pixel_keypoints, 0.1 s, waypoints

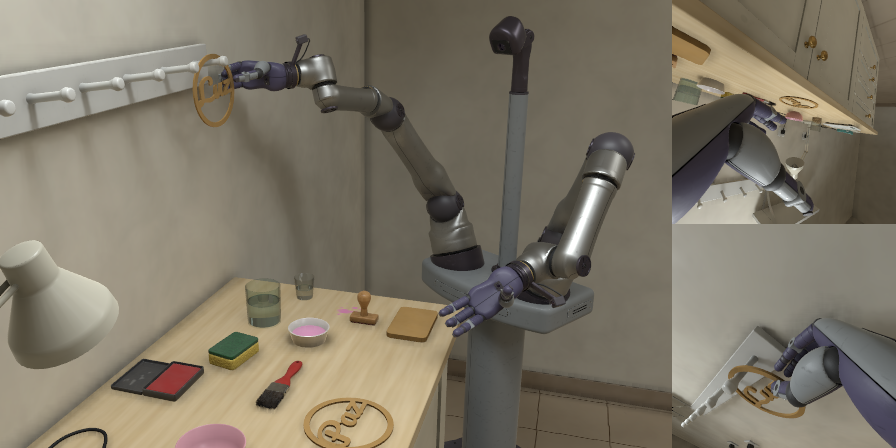R -237 -335 1606, -41 35 -84, -91 -16 38, 14, tips 16 36 137, 24 67 138, 6 67 138, -13 70 133. L 273 161 1324, -41 0 -91, 73 -59 -33, 106, tips 17 13 136, 28 -115 137, 5 -116 138, -18 -116 134. Camera 732, -1 -95 -32

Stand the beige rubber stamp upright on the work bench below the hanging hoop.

R422267500403281499389280501t500499500i500501500m500501500r500499501 L655615500t500500500i500500500m500500500r500500500
